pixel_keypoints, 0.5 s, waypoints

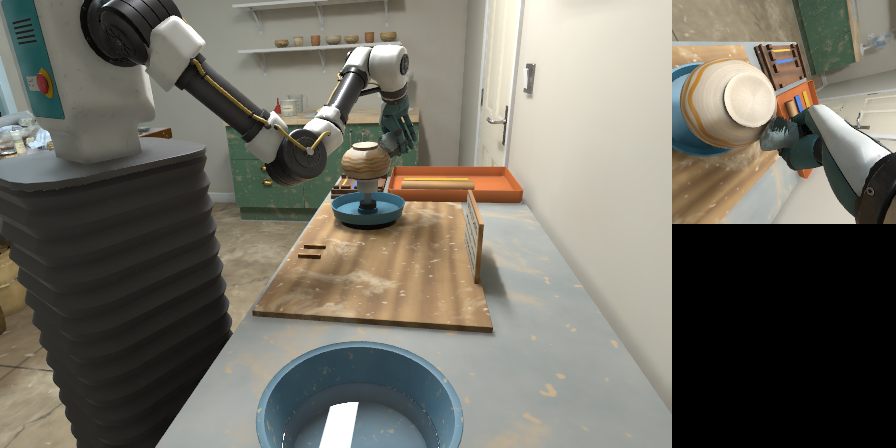R 166 -187 1064, 42 88 22, -19 -16 97, 0, tips 15 47 121, 22 59 125, 4 56 125, -13 51 122, -28 54 109. Base. Camera 412, -5 -93 -36

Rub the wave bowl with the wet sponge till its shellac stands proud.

R548334551563401554558401552t504518491i498484494m501492496 B500500500
